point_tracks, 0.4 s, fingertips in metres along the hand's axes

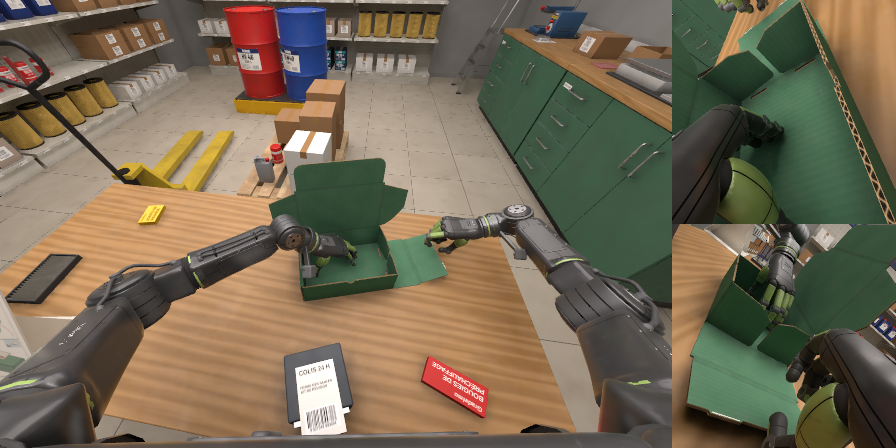R 286 74 699, -47 57 67, -88 -36 -31, 18, tips 17 23 107, 17 70 107, 6 43 74, -10 40 66, -22 39 60. L -2 128 692, 3 66 75, -93 28 -22, 96, tips 15 12 122, 21 -104 125, 4 -106 125, -12 -107 122, -28 -104 102. Base. Head -1 48. Camera 1414, 0 -67 -74
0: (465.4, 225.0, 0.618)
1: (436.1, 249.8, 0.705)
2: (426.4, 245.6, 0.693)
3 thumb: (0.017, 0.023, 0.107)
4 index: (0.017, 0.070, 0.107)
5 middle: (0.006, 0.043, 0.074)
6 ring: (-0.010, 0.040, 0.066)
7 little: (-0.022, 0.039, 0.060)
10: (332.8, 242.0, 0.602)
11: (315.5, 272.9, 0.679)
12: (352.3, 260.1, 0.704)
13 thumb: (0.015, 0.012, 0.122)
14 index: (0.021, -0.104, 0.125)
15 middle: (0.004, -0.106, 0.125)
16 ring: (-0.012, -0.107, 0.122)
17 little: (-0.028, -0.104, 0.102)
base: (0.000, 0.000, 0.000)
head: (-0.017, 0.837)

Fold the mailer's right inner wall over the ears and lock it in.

0: (457.0, 233.5, 0.647)
1: (430.5, 256.7, 0.733)
2: (420.9, 252.8, 0.722)
3 thumb: (0.017, 0.023, 0.106)
5 middle: (0.006, 0.044, 0.074)
6 ring: (-0.010, 0.041, 0.066)
7 little: (-0.021, 0.039, 0.060)
10: (332.7, 246.2, 0.612)
11: (316.0, 276.2, 0.687)
12: (349.5, 265.0, 0.713)
13 thumb: (0.017, 0.008, 0.123)
14 index: (0.021, -0.106, 0.125)
15 middle: (0.005, -0.102, 0.127)
